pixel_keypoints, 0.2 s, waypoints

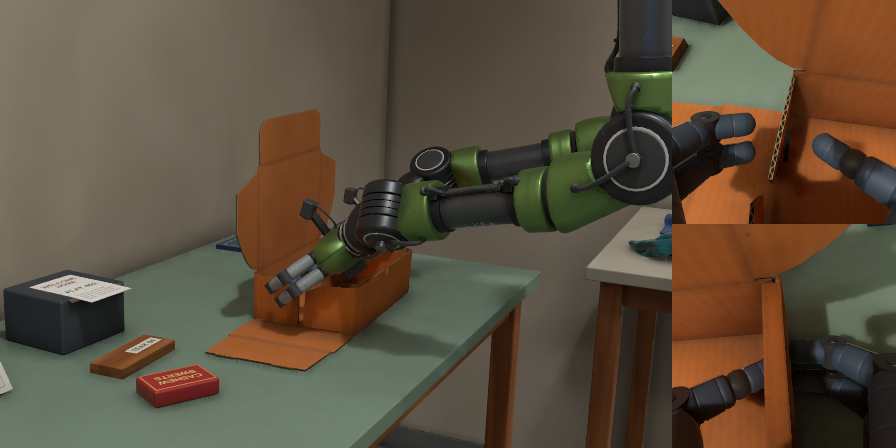R -1 81 1608, -63 66 41, 38 -19 90, 4, tips 0 -11 127, 12 10 129, -12 10 129. L -80 99 1378, -76 55 36, 32 -17 93, 39, tips 0 29 129, 12 -28 131, -12 -28 130. Base. Camera 455, 3 -97 -22

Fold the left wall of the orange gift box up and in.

R545508501497578503501574500t500508496i500495498m500495498 L501487474455559479436576476t500501500i500499500m500499500 B500500500
